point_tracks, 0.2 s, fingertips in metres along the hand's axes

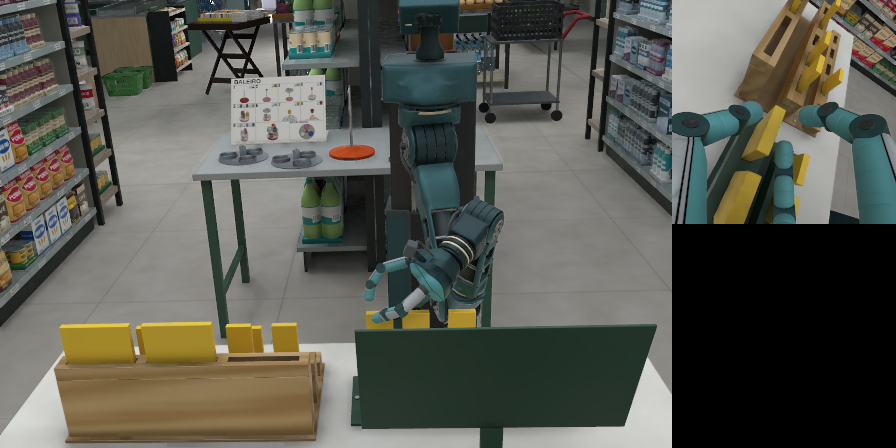R 76 149 1274, -80 56 24, 2 -37 93, 37, tips 0 -31 152, 21 12 151, -22 13 151. Base. Camera 1696, -5 -93 -37
0: (433.6, 270.1, 1.245)
1: (378.4, 314.4, 1.247)
2: (377.3, 299.1, 1.301)
3 thumb: (0.000, -0.031, 0.152)
4 index: (0.021, 0.012, 0.151)
5 middle: (-0.022, 0.013, 0.151)
base: (0.000, 0.000, 0.000)

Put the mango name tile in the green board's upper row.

0: (425.6, 255.1, 1.249)
1: (370.1, 299.6, 1.247)
2: (369.0, 282.9, 1.307)
4 index: (0.026, 0.015, 0.152)
5 middle: (-0.026, 0.015, 0.152)
